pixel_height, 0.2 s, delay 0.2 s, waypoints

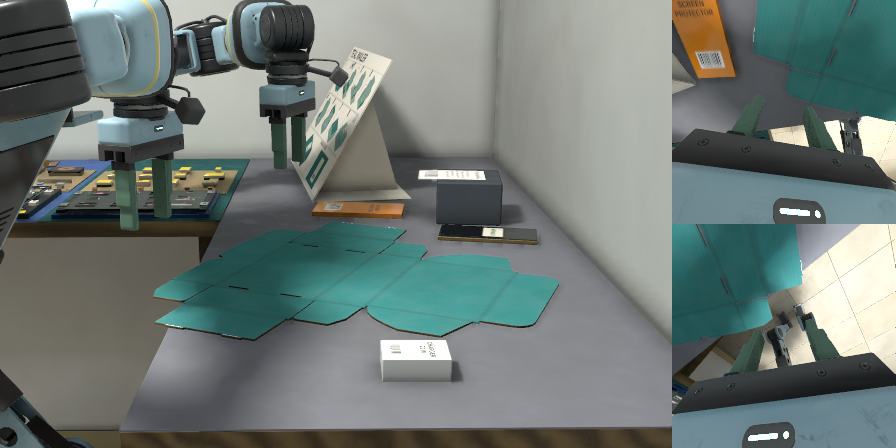R -234 261 1041, 0 100 -1, -39 -1 -92, 59. L -77 260 1408, 0 100 1, -40 1 -92, 55. Base. Camera 383, 0 26 97, 100 0 0

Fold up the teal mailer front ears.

R146213123501499500500 L288157124 B501527486
